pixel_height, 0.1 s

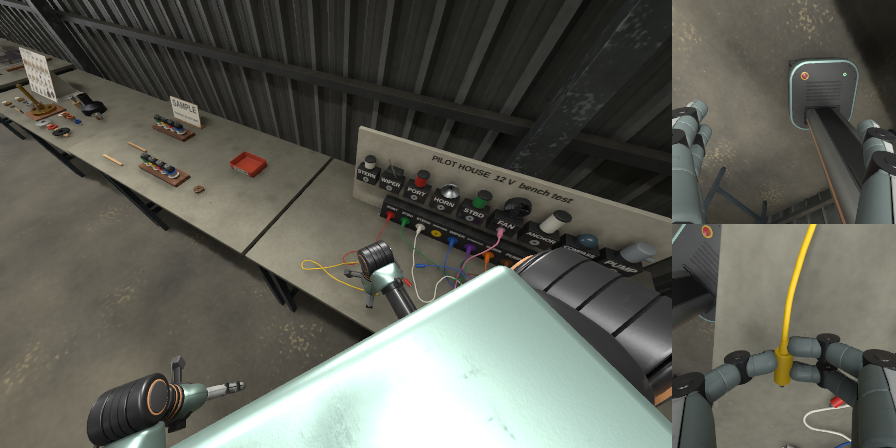R 114 731 259, 7 100 -3, 18 2 98, 6, tips 0 -13 128, 12 10 130, -12 11 130. L -301 667 -19, 1 100 0, 93 -1 36, 126, tips 0 75 145, 12 -74 147, -12 -74 147. Base. Head -26 53. Camera 799, 0 80 60, 100 0 0

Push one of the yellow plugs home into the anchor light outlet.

R369291074499487501494t500517488i500485491m500485491 L206400131 B500500500
